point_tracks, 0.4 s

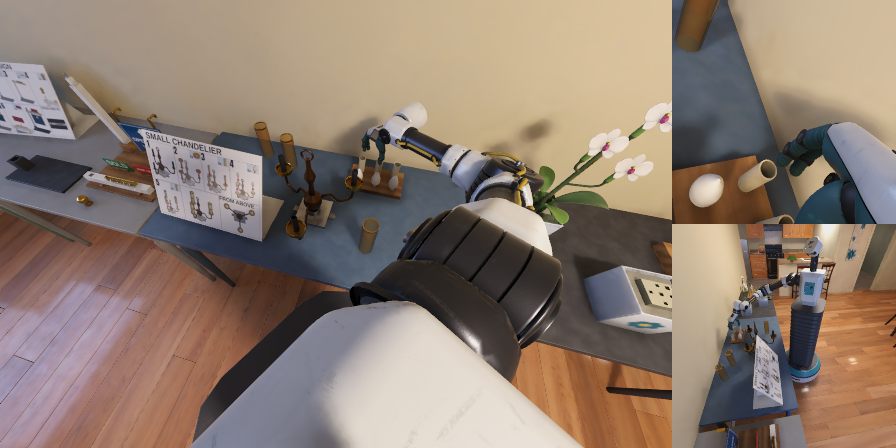R 136 -256 845, -1 53 85, -51 -73 45, 68, tips 15 5 124, 24 88 126, 6 88 125, -10 40 66, -21 39 60. Base. Head -44 57. Camera 1473, 1 -53 -85
0: (377.5, 124.0, 0.743)
1: (379.3, 160.6, 0.825)
2: (365.3, 146.2, 0.865)
3: (0.015, 0.005, 0.124)
4: (0.024, 0.088, 0.126)
5: (0.006, 0.088, 0.125)
6: (-0.010, 0.040, 0.066)
7: (-0.021, 0.039, 0.060)
base: (0.000, 0.000, 0.000)
head: (-0.773, 1.000)

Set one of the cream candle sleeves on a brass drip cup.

0: (385.9, 125.2, 0.780)
1: (385.4, 160.8, 0.859)
2: (374.6, 146.0, 0.903)
4: (0.024, 0.089, 0.126)
6: (-0.010, 0.041, 0.065)
